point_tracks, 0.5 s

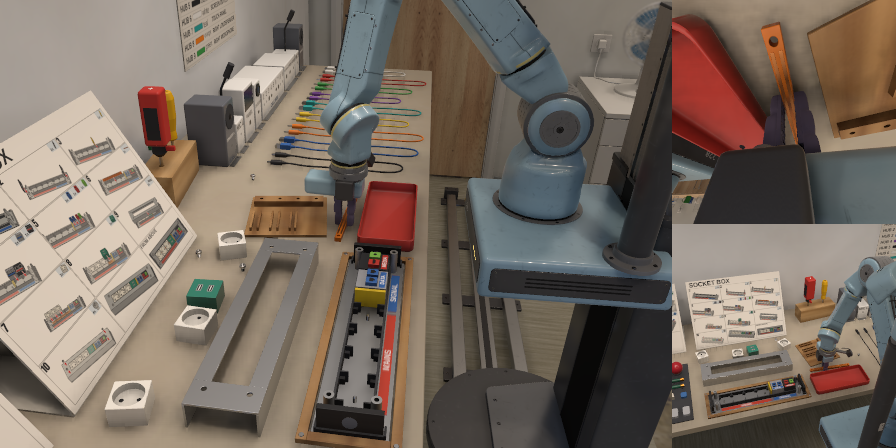R 21 -11 1107, -1 87 50, -98 -11 17, 11. Base. Camera 1405, 1 -87 -50
0: (347.7, 158.4, 1.047)
1: (354.5, 218.2, 1.104)
2: (338.4, 216.4, 1.109)
base: (0.000, 0.000, 0.000)

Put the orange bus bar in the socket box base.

0: (348.0, 147.1, 1.034)
1: (351.9, 207.9, 1.093)
2: (341.3, 206.7, 1.096)
